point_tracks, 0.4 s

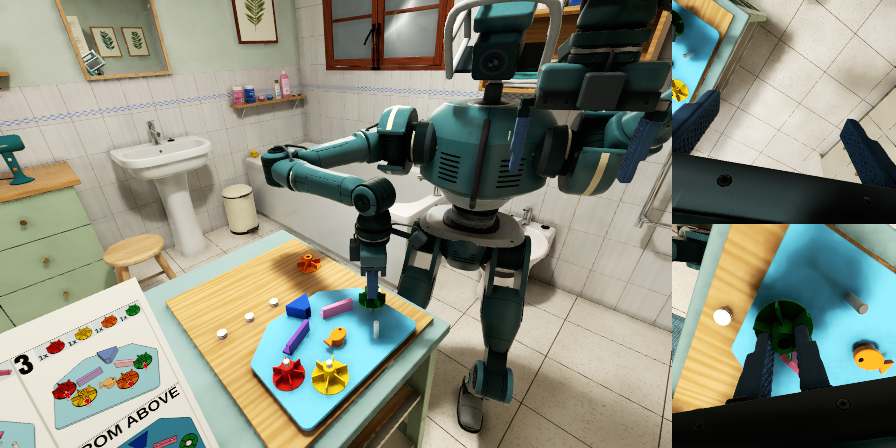R 76 134 659, 4 88 48, -8 48 -87, 20. L 302 -74 409, 4 88 48, 90 17 -39, 110. Base. Camera 527, -5 -88 -48
0: (372.0, 238.1, 0.601)
1: (370.8, 280.7, 0.676)
2: (371.3, 293.4, 0.641)
10: (599.6, 62.5, 0.351)
11: (630.2, 171.0, 0.383)
12: (510.5, 161.3, 0.434)
base: (0.000, 0.000, 0.000)

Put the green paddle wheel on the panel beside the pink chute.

0: (371.9, 246.4, 0.610)
1: (370.9, 290.7, 0.676)
2: (371.1, 297.1, 0.659)
